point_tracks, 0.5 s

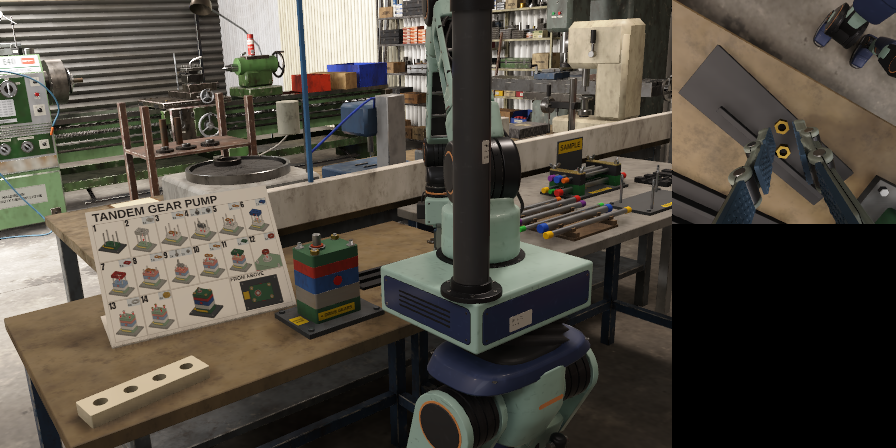R 245 109 1547, 5 96 27, -20 27 -94, 24. Base. Camera 608, -5 -96 -27
0: (438.8, 220.0, 1.515)
1: (439.7, 266.1, 1.568)
2: (438.8, 272.5, 1.526)
base: (0.000, 0.000, 0.000)

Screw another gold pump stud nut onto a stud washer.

0: (438.1, 227.6, 1.522)
1: (439.1, 273.0, 1.577)
2: (438.0, 280.2, 1.531)
